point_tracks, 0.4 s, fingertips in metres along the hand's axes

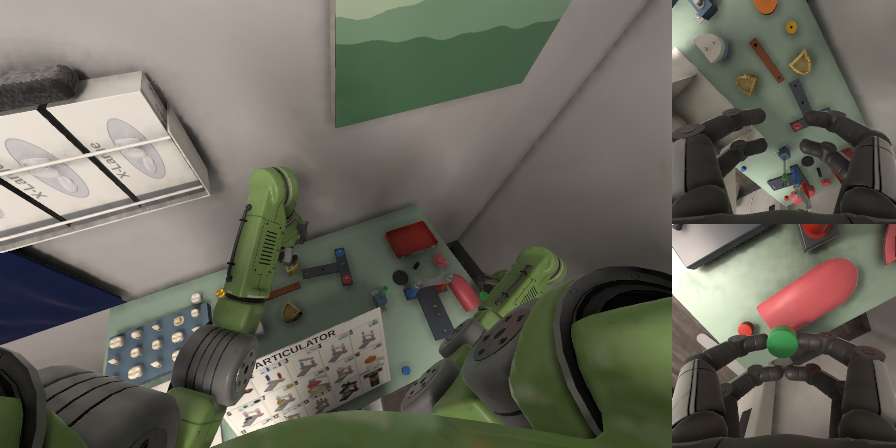R 496 243 804, 0 56 83, 15 -82 56, 24, tips 18 -21 130, 18 19 130, -18 8 126, -18 -9 126. L -121 71 684, 0 56 83, 26 -80 54, 37, tips 18 26 130, 18 -26 131, -18 -26 130, -18 26 130. Base. Head -7 56. Camera 1669, 0 -56 -83
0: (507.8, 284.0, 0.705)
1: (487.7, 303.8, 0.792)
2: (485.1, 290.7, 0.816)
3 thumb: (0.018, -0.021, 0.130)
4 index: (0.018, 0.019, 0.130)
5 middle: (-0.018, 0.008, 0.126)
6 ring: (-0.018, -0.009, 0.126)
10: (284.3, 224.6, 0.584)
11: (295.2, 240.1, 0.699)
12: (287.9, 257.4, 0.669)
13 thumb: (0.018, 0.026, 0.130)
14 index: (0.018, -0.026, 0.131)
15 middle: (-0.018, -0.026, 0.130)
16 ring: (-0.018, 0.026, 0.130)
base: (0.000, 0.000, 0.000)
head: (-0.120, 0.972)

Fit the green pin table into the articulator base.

0: (508.0, 283.7, 0.707)
1: (487.4, 301.2, 0.798)
2: (485.7, 292.6, 0.814)
3 thumb: (0.018, -0.015, 0.128)
4 index: (0.018, 0.011, 0.127)
5 middle: (-0.018, 0.010, 0.127)
6 ring: (-0.018, -0.011, 0.128)
10: (285.5, 224.1, 0.586)
11: (296.1, 239.6, 0.700)
12: (288.9, 256.9, 0.670)
13 thumb: (0.018, 0.026, 0.129)
14 index: (0.018, -0.026, 0.130)
15 middle: (-0.018, -0.025, 0.130)
base: (-0.011, 0.020, 0.000)
